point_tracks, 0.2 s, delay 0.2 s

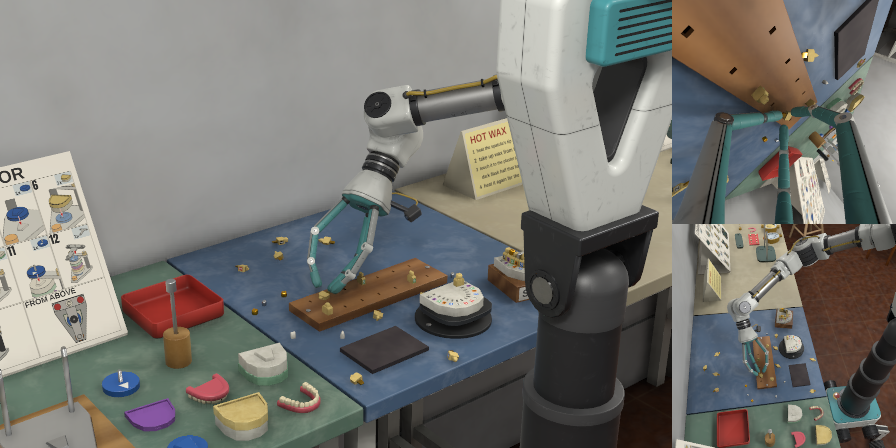R -10 101 1789, -39 90 -21, -37 -36 -86, 19, tips 0 -10 197, 16 9 200, -16 9 200. Base. Camera 869, -1 -91 -42
0: (357.0, 219.3, 1.814)
1: (333.1, 288.0, 1.806)
2: (324.3, 280.7, 1.773)
3: (0.000, -0.010, 0.197)
4: (0.016, 0.009, 0.200)
5: (-0.016, 0.009, 0.200)
base: (0.000, 0.000, 0.000)

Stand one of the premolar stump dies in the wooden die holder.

0: (357.7, 220.5, 1.816)
1: (335.9, 290.7, 1.816)
2: (323.1, 280.5, 1.768)
3: (0.000, -0.033, 0.201)
4: (0.017, 0.010, 0.200)
5: (-0.017, 0.010, 0.200)
